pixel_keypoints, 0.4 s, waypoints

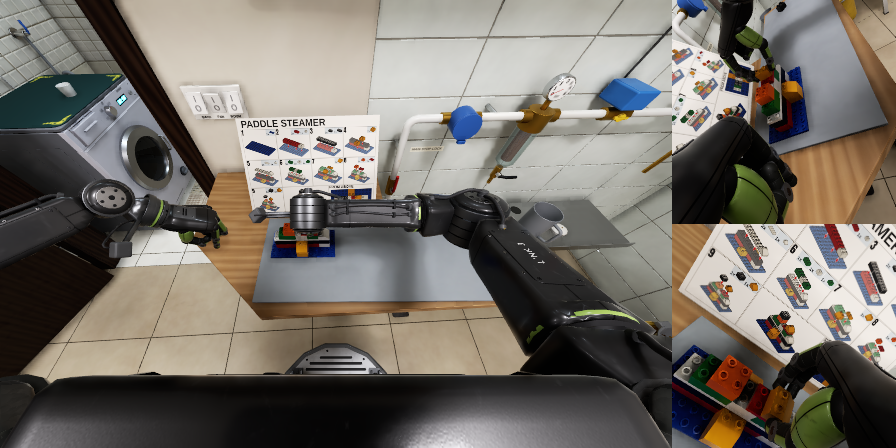R -71 8 624, -1 57 82, -4 -82 57, 25, tips 15 26 123, 24 67 124, 6 67 123, -10 43 56, -22 42 51. L -308 51 573, -1 58 82, -94 28 -21, 0, tips 22 -44 80, 18 -48 125, 6 -44 75, -10 -40 66, -22 -39 59. Base. Head 0 54. Camera 608, 0 -59 -81

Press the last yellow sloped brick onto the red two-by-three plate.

R470462506474511511474498498t502516495i500493498m500493498r500499500l500500500 L355485503375529502384526502t501500500i500499500m501501501r500500500l501501500 B500500500
